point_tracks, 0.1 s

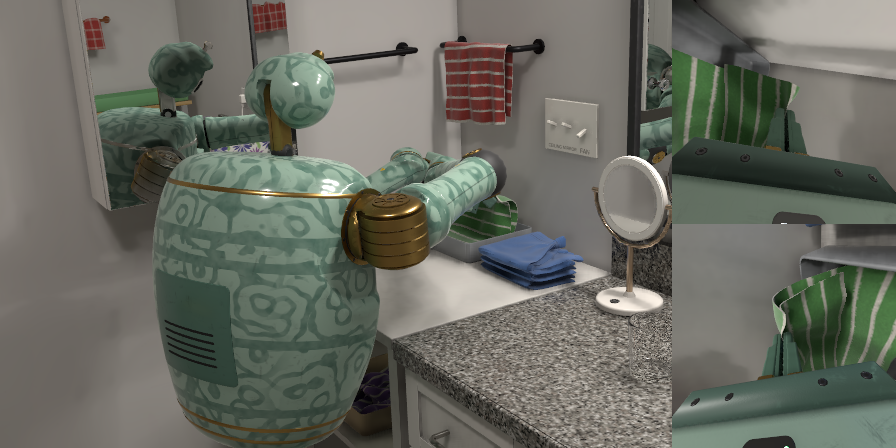R 368 -70 1996, 63 16 76, -31 95 6, 2. L 294 -99 2112, 62 16 77, 30 -95 -5, 2. Base. Camera 1508, -7 -96 -28
0: (464.1, 183.8, 1.905)
1: (491.7, 189.0, 1.996)
2: (488.7, 197.9, 1.997)
10: (426.5, 173.9, 2.020)
11: (453.7, 179.3, 2.112)
12: (451.0, 187.8, 2.113)
base: (0.000, 0.000, 0.000)

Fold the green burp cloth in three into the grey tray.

0: (468.0, 187.6, 1.913)
1: (494.7, 194.7, 2.004)
2: (491.7, 202.6, 2.005)
10: (430.9, 177.7, 2.028)
11: (457.5, 183.8, 2.120)
12: (454.2, 193.2, 2.121)
